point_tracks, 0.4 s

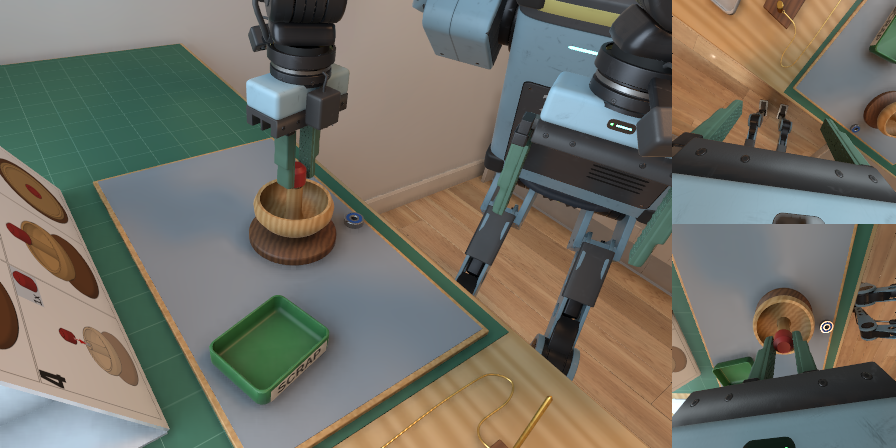R -48 -63 573, -9 78 62, 65 -43 62, 25. L 211 -1 430, -9 77 63, -86 -38 35, 110. Base. Camera 426, 9 -77 -63
0: (299.6, 73.6, 0.498)
1: (282.1, 177.4, 0.559)
2: (308.3, 164.0, 0.587)
10: (631.7, 97.5, 0.355)
11: (497.7, 196.4, 0.452)
12: (645.9, 251.0, 0.407)
base: (0.000, 0.000, 0.000)

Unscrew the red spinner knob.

0: (298.7, 75.5, 0.501)
1: (295.0, 176.2, 0.568)
2: (293.5, 167.2, 0.583)
10: (631.0, 97.5, 0.355)
11: (497.2, 196.4, 0.452)
12: (645.4, 250.9, 0.407)
